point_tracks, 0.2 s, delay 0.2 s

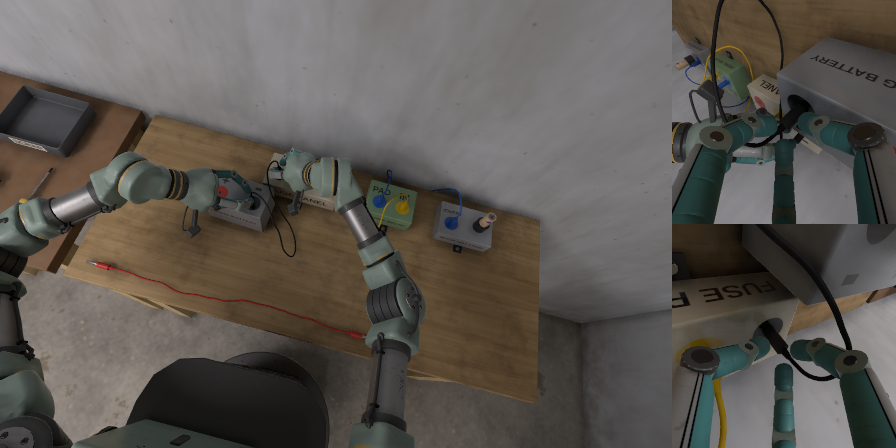R -139 -140 911, -58 -20 79, -50 -68 -54, 20, tips 0 -23 146, 13 8 147, -14 8 147. L -213 -63 829, 65 9 75, -70 44 56, 20, tips 0 23 147, 14 -8 146, -13 -8 147. Base. Camera 898, 11 -38 -92
0: (304.8, 172.2, 0.816)
1: (285.4, 174.1, 0.921)
2: (276.3, 162.2, 0.900)
3: (0.000, -0.023, 0.146)
4: (0.013, 0.008, 0.147)
5: (-0.014, 0.008, 0.147)
10: (194.8, 187.6, 0.739)
11: (238.8, 200.2, 0.840)
12: (248.5, 191.8, 0.818)
13: (0.000, 0.023, 0.147)
14: (0.014, -0.008, 0.146)
15: (-0.013, -0.008, 0.147)
base: (0.000, 0.000, 0.000)

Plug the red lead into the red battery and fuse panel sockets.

0: (312.8, 181.0, 0.747)
1: (299.0, 190.4, 0.861)
2: (287.1, 179.1, 0.847)
4: (0.013, 0.008, 0.146)
5: (-0.014, 0.008, 0.146)
10: (168.1, 182.6, 0.681)
11: (209.3, 201.8, 0.792)
12: (222.3, 194.8, 0.777)
15: (-0.014, -0.007, 0.146)
